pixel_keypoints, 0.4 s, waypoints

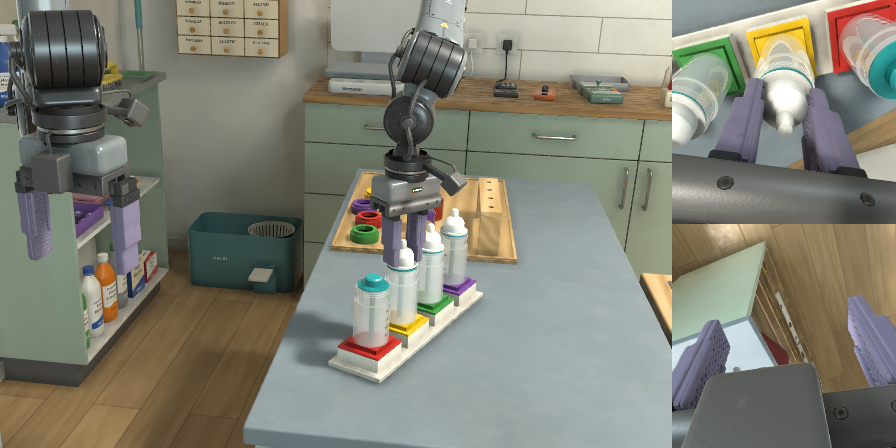R -262 29 842, -2 94 35, -95 -13 29, 94. L 100 45 1216, -2 94 34, -84 17 -52, 32. Base. Camera 605, 2 -94 -35

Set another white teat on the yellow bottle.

R237372500 L569429499547550497583537503 B500500500
